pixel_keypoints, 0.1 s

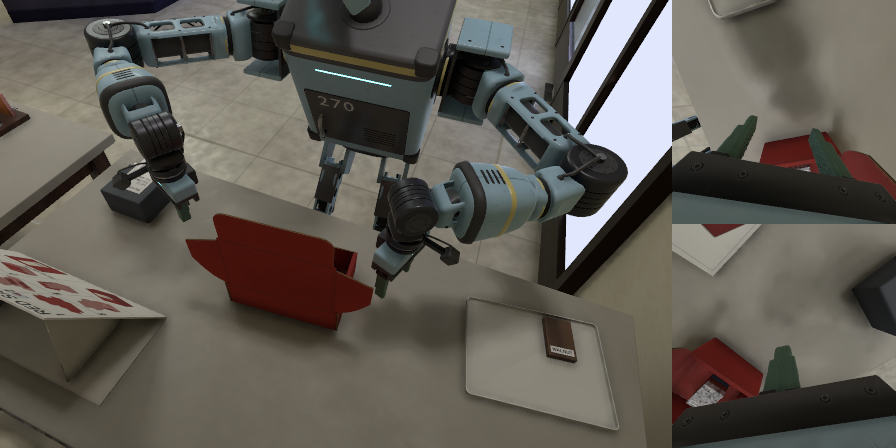R -328 -21 851, -5 65 76, -68 -58 45, 0. L 114 108 786, -4 65 76, -66 55 -51, 73. Base. Camera 778, 4 -65 -76

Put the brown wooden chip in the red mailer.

R334422500352489498345479502 L595534489565608495596569488 B500500500
